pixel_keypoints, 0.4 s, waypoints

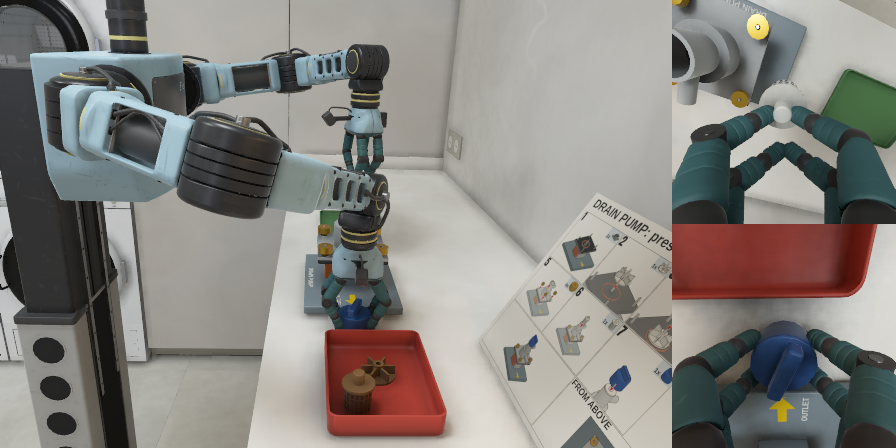R 31 159 860, -4 94 33, -100 -3 -5, 37, tips 19 -27 130, 19 27 131, -19 27 130, -19 -27 131. L 54 -111 1064, -3 94 34, -38 -33 86, 9, tips 18 11 130, 19 -14 131, -19 -5 128, -19 6 128. Base. Camera 463, 4 -94 -34

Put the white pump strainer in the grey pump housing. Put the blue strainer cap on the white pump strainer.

R521540499530637499505636500t500514496i500477493m500477493r500524493 L529309391523403392528407398t500486493i500524488m500515491r500484491 B500500500
